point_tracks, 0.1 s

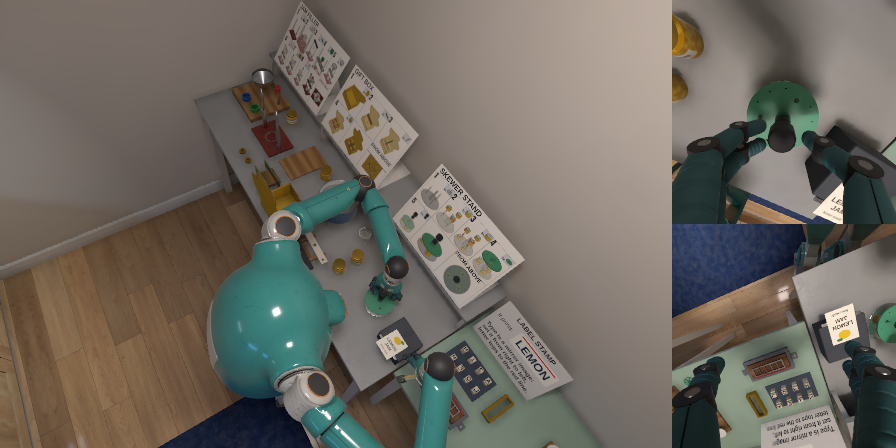R 237 462 1195, -7 48 87, -21 -86 46, 126, tips 0 -75 146, 12 74 147, -12 74 147. L 174 252 1474, -8 49 87, 85 48 -20, 38, tips 0 28 146, 12 -27 147, -12 -27 147. Base. Camera 2280, 7 -49 -87
0: (426.3, 373.7, 1.090)
1: (423.3, 406.8, 1.161)
2: (408.1, 355.1, 1.229)
3: (0.000, -0.075, 0.146)
4: (0.012, 0.074, 0.147)
5: (-0.012, 0.074, 0.147)
10: (389.2, 280.3, 1.370)
11: (390.0, 296.7, 1.468)
12: (375.9, 288.5, 1.479)
13: (0.000, 0.028, 0.146)
14: (0.012, -0.027, 0.147)
15: (-0.012, -0.027, 0.147)
base: (0.000, 0.000, 0.000)

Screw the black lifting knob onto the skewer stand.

0: (426.3, 373.7, 1.090)
1: (423.3, 406.9, 1.161)
2: (408.2, 355.2, 1.229)
10: (389.4, 280.2, 1.370)
11: (391.0, 292.8, 1.476)
12: (375.0, 291.8, 1.473)
15: (-0.012, -0.028, 0.147)
